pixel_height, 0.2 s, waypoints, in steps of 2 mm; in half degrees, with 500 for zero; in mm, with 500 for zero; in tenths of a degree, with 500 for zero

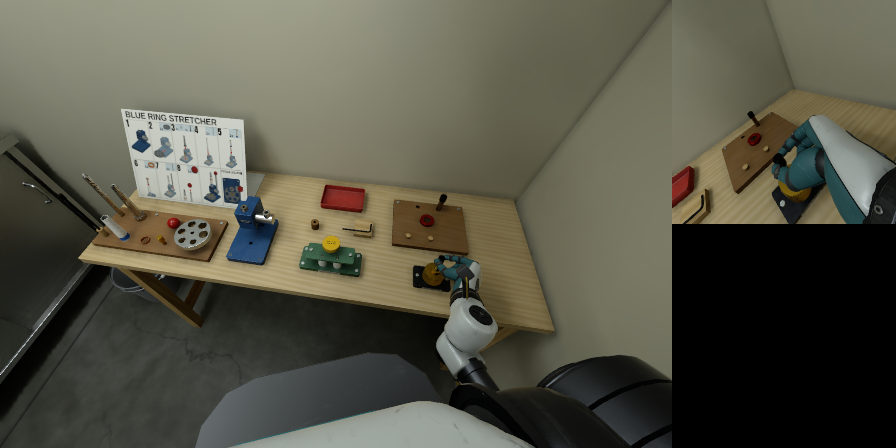R 280 630 365, -35 55 76, 91 0 41, 5, tips 16 32 124, 16 59 125, 6 45 62, -10 43 56, -22 42 51. Base. Camera 1543, 0 79 61, 100 0 0

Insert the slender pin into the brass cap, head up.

R443260457500500500495t501512496i501490497m500500500r500500500l501500500 B500500500
